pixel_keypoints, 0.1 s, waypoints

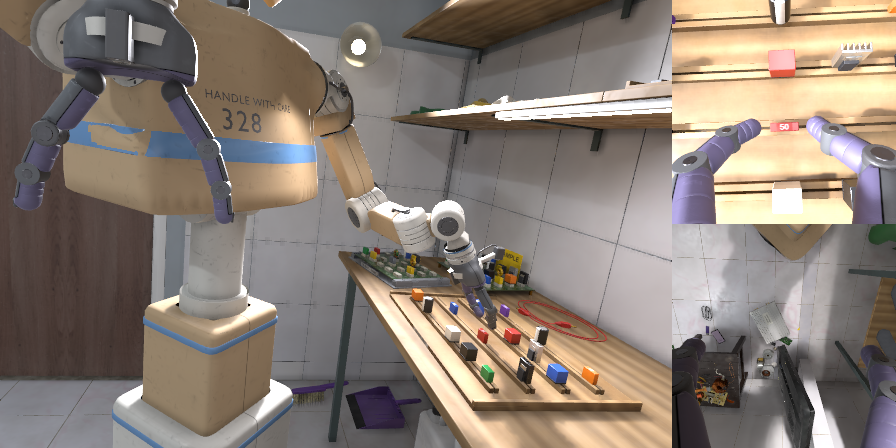R -166 -20 338, -11 98 19, 98 7 20, 126, tips 0 -74 146, 0 74 147. L 319 200 893, 40 88 25, 15 21 -97, 38, tips 0 27 146, 0 -27 147. Base. Camera 1204, 11 -97 -19

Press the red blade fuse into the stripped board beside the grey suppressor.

Rt500500500i500500500 L626586506650664510638648503t500500500i500500500 B500500500
